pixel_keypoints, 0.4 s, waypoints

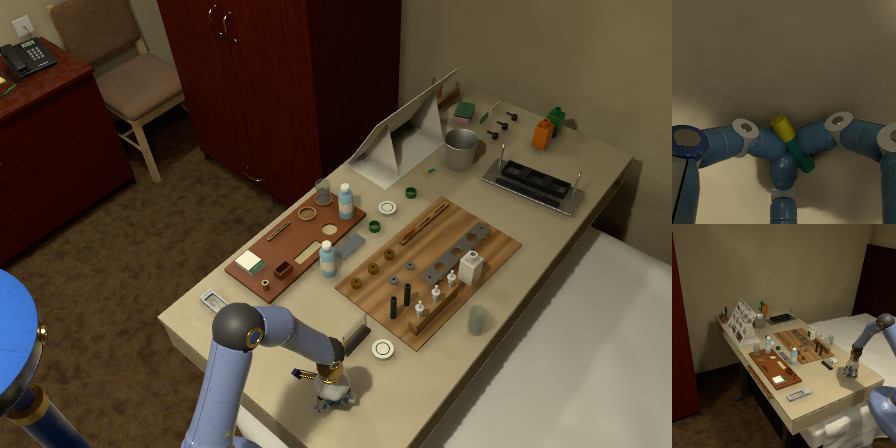R -6 465 1555, 4 66 75, 69 -56 46, 6, tips 0 -8 133, 15 9 133, -7 4 132. Base. Camera 2332, -5 -67 -74

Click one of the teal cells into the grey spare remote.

R495729498494764499499758497t500503499i495497498m504498498 B500500500
